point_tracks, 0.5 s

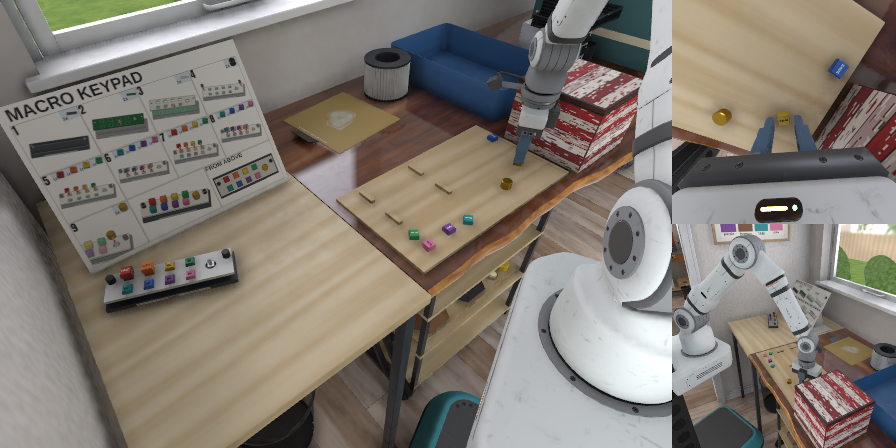R 400 -154 912, 4 71 71, 40 -66 64, 28. Base. Camera 577, -4 -72 -70
0: (536.2, 101.3, 0.828)
1: (518.4, 158.0, 0.897)
2: (521.0, 145.9, 0.927)
base: (0.000, 0.000, 0.000)

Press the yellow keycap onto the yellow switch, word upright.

0: (534.4, 106.7, 0.835)
1: (516.9, 162.5, 0.905)
2: (519.5, 150.3, 0.935)
